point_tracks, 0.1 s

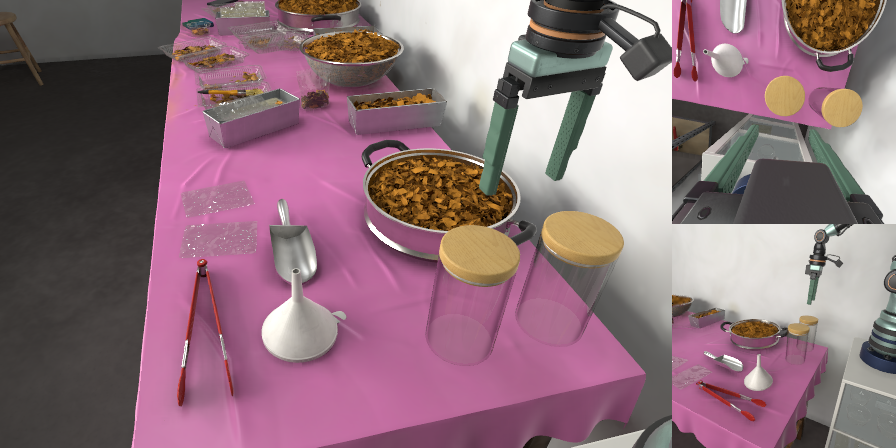R 198 -52 515, -1 78 63, 94 -21 26, 73. Camera 582, 0 -80 -60
0: (555.9, 61.4, 0.440)
1: (484.9, 181.5, 0.503)
2: (558.9, 165.7, 0.528)

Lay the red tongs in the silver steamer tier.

0: (496.7, 85.0, 0.456)
1: (434.7, 198.1, 0.520)
2: (507.0, 180.5, 0.547)
